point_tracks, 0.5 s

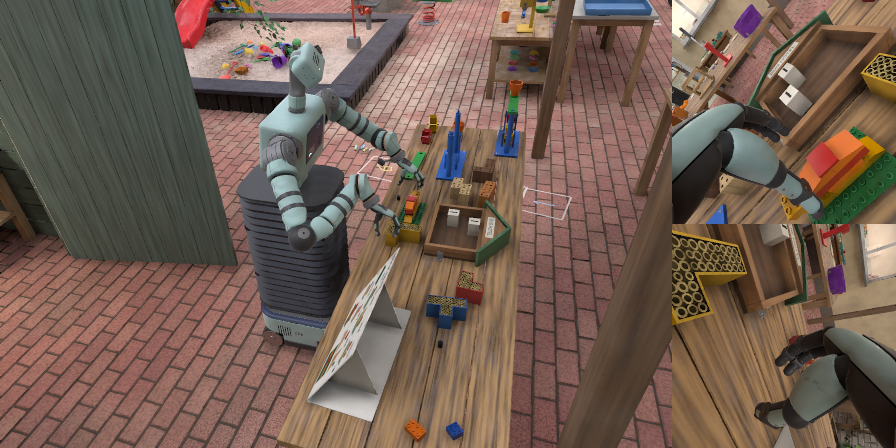R 181 34 1751, 1 98 22, 99 3 -15, 42, tips 13 12 104, 20 67 105, 5 67 105. L 297 -158 1965, 8 80 59, -92 -17 36, 72, tips 12 5 104, 20 -78 105, 5 -82 105. Base. Camera 1946, -7 -80 -59
0: (385.7, 199.6, 1.725)
1: (376.6, 232.2, 1.756)
2: (394.0, 232.7, 1.747)
3: (0.013, 0.012, 0.104)
4: (0.020, 0.067, 0.105)
5: (0.005, 0.067, 0.105)
10: (409.1, 157.7, 1.894)
11: (397.6, 182.3, 1.981)
12: (419.8, 185.6, 1.949)
13: (0.012, 0.005, 0.104)
14: (0.020, -0.078, 0.105)
15: (0.005, -0.082, 0.105)
base: (0.000, 0.000, 0.000)

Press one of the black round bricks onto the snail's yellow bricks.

0: (385.7, 199.4, 1.726)
1: (376.6, 232.1, 1.757)
2: (393.9, 232.6, 1.747)
3: (0.012, 0.012, 0.104)
5: (0.005, 0.067, 0.106)
10: (400.2, 145.5, 1.967)
11: (393.9, 169.7, 2.052)
12: (406.3, 172.8, 2.024)
13: (0.013, -0.014, 0.104)
14: (0.020, -0.062, 0.105)
15: (0.005, -0.063, 0.105)
